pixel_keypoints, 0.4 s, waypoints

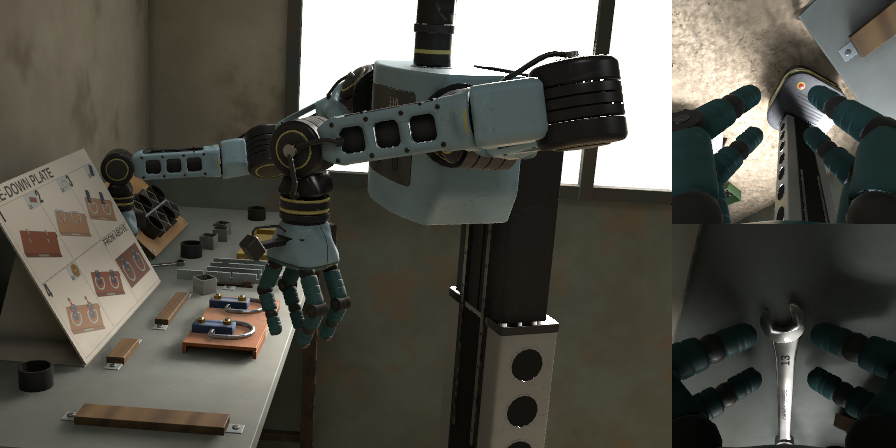R -450 98 1798, -4 97 24, -43 -23 87, 32, tips 19 -24 109, 19 24 109, -19 25 109, -19 -24 109. L -43 125 1049, -4 97 23, -70 -19 69, 33, tips 19 25 131, 19 -25 131, -19 -25 131, -19 25 131. Base. Camera 546, 4 -97 -24

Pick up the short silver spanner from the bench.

R284490501289580500282567503t500499500i500500500m500499500r500500500 L467509500449641501480661498t500500500i500500500m500499500r500500500 B500500500
